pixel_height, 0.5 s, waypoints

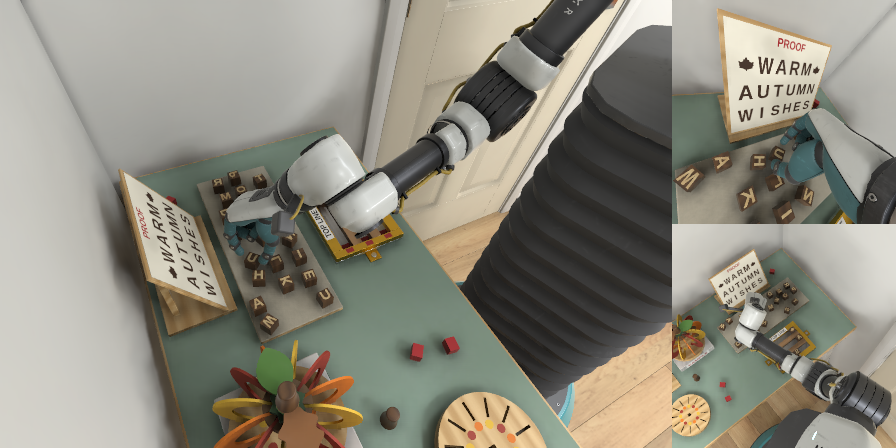R -96 551 377, -6 98 -16, -94 0 33, 15, tips 15 26 124, 15 68 125, 7 44 74, -10 40 66, -21 39 60. Base. Camera 597, 6 78 63, 100 -8 0

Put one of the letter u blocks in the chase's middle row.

R250255037500500500498t500503500i500497500m500500500r500500500l500500500 B500500500
